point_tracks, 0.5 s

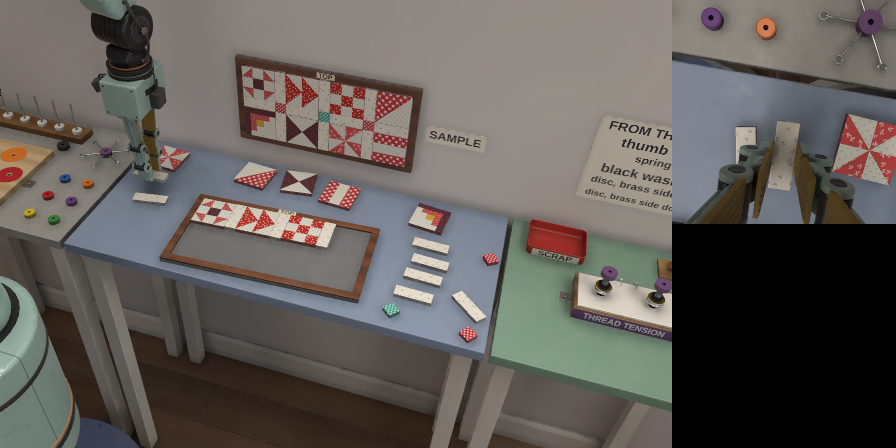R -419 -129 1487, -4 74 67, 27 -64 72, 24. Base. Camera 972, 3 -74 -67
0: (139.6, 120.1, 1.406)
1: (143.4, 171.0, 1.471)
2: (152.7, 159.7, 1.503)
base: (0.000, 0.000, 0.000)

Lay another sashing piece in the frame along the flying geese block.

0: (177.1, 132.1, 1.345)
1: (180.1, 184.1, 1.411)
2: (187.7, 173.4, 1.439)
